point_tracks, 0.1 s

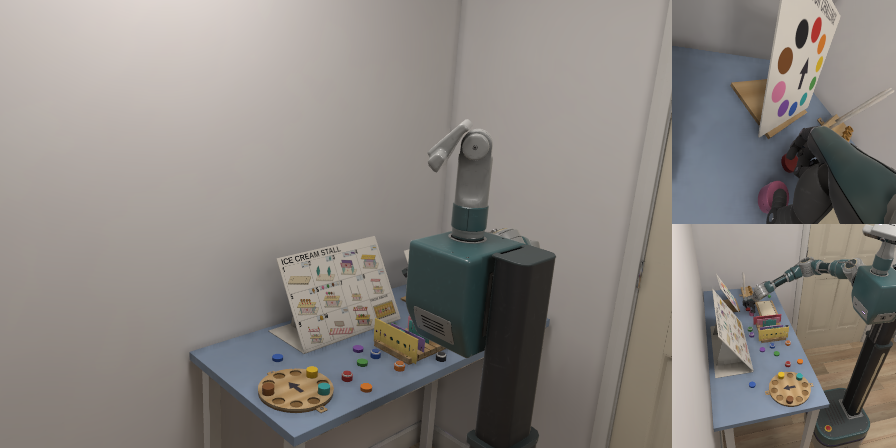R 344 311 2149, -2 95 30, 40 -27 88, 26, tips 16 19 106, 17 76 108, 6 44 72, -10 40 62, -21 40 58. Base. Camera 910, 4 -96 -28
0: (436.3, 280.3, 2.113)
1: (432.3, 314.9, 2.129)
2: (435.7, 309.7, 2.169)
3: (0.016, 0.019, 0.106)
4: (0.017, 0.076, 0.108)
5: (0.006, 0.044, 0.072)
6: (-0.010, 0.040, 0.062)
7: (-0.021, 0.040, 0.058)
base: (0.000, 0.000, 0.000)

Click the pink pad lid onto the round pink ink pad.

0: (436.1, 287.1, 2.116)
1: (432.1, 321.7, 2.131)
2: (435.6, 316.2, 2.172)
3: (0.016, 0.018, 0.107)
5: (0.006, 0.044, 0.073)
6: (-0.010, 0.039, 0.064)
7: (-0.021, 0.040, 0.059)
